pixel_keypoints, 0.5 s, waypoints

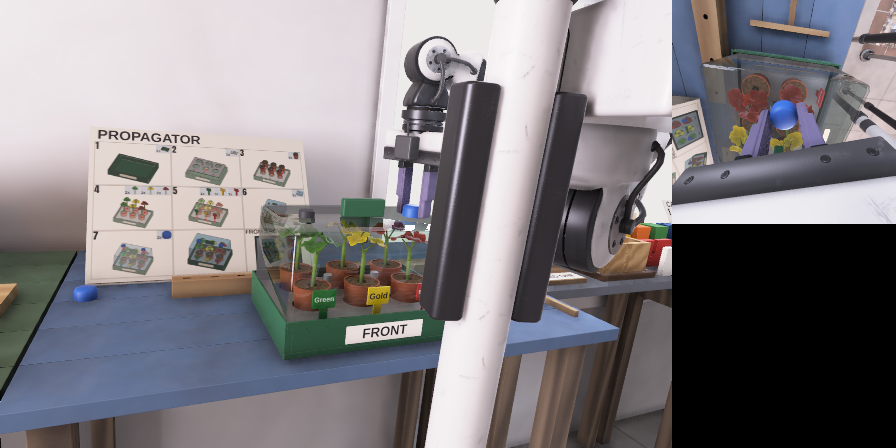R 125 -26 721, -8 97 21, 67 21 -71, 33. Base. Camera 301, 8 -97 -21

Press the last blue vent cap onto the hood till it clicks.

R586355498561463504593474491
